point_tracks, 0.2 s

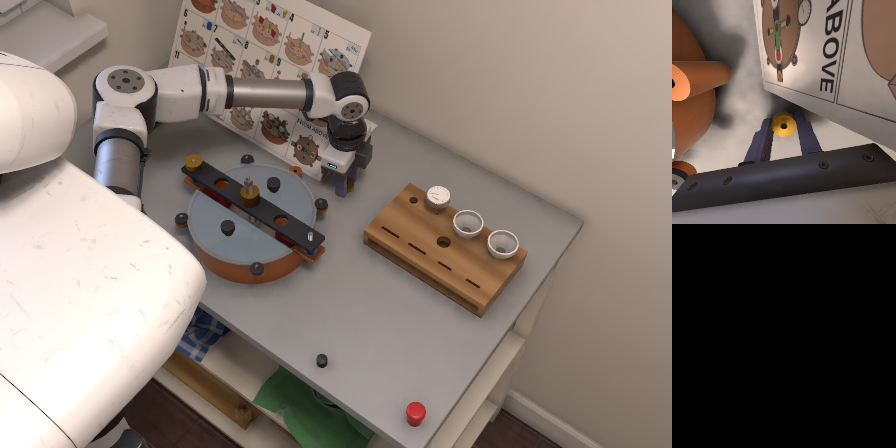R 19 -77 1461, 0 60 80, 45 -71 54, 31. Base. Camera 1949, 1 -61 -80
0: (345.7, 138.5, 1.366)
1: (338.8, 191.6, 1.448)
2: (350.8, 173.2, 1.475)
base: (0.000, 0.000, 0.000)

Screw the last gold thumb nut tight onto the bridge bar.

0: (345.7, 138.5, 1.366)
1: (342.5, 185.9, 1.456)
2: (347.2, 178.7, 1.467)
